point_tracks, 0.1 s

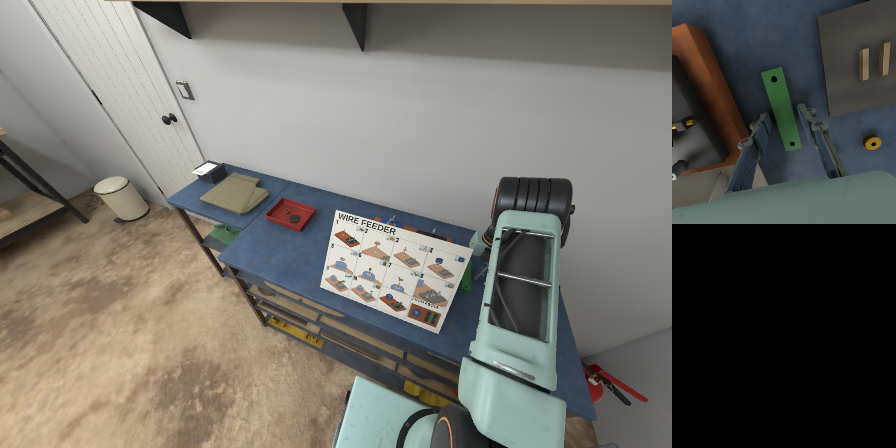R 508 182 857, 0 70 71, 92 28 -28, 48. Base. Camera 1543, 0 -70 -71
0: (482.4, 251.5, 0.772)
1: (458.2, 267.6, 0.867)
2: (477.4, 273.7, 0.848)
base: (0.000, 0.000, 0.000)

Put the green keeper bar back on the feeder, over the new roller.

0: (482.4, 251.5, 0.771)
1: (463.8, 269.3, 0.861)
2: (471.7, 271.8, 0.853)
